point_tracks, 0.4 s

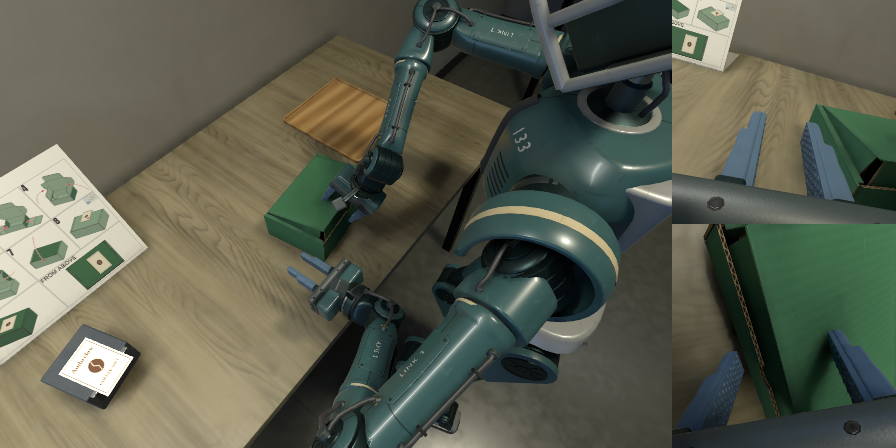R 10 -40 966, -39 34 86, -78 -62 -11, 70. L -73 84 840, -77 -44 46, 62 -68 40, 30. Base. Camera 863, -2 -58 -81
0: (362.0, 184.4, 0.863)
1: (354.2, 217.7, 0.971)
2: (324.2, 193.7, 0.961)
10: (345.5, 294.7, 0.785)
11: (307.1, 255.6, 0.850)
12: (291.1, 273.2, 0.830)
base: (0.000, 0.000, 0.000)

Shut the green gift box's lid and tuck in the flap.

0: (364.9, 194.3, 0.884)
1: (356.7, 225.9, 0.991)
2: (327.5, 202.5, 0.981)
10: (345.5, 294.7, 0.785)
11: (307.1, 255.6, 0.850)
12: (291.0, 273.2, 0.830)
